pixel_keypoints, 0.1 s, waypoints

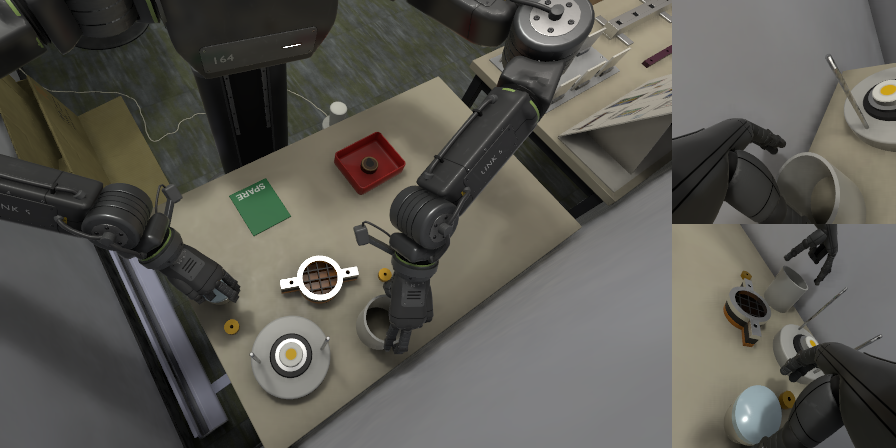R -213 99 642, -11 41 90, 88 47 -11, 73, tips 12 -3 104, 20 82 105, 6 82 105, -8 34 55, -17 33 50. L 88 152 611, -11 42 90, -3 -91 42, 81, tips 12 11 103, 20 -87 105, 6 -89 106, -8 -34 55, -17 -33 50. Base. Camera 722, 10 -42 -90

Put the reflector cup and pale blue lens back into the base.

R367562561359573552403612551t500500500i500501500l500500500 L568616555548597544552685547t500500501i500498500m500500500r500501499l500500500 B501500500
